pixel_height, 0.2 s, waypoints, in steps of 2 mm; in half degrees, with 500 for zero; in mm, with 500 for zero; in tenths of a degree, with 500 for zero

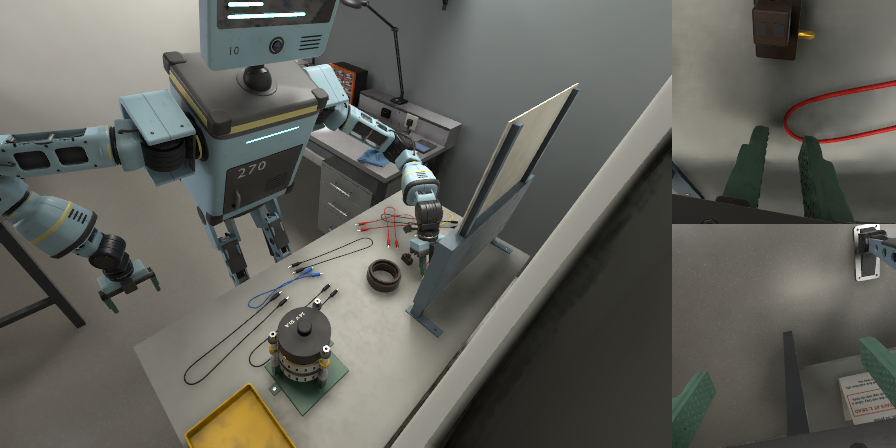R -542 847 561, 1 100 2, 72 -2 69, 110. L 379 780 678, 16 92 -37, 91 0 42, 25. Base. Camera 1563, 6 66 75, 100 -9 0

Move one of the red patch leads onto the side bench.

L426271389 B500500500
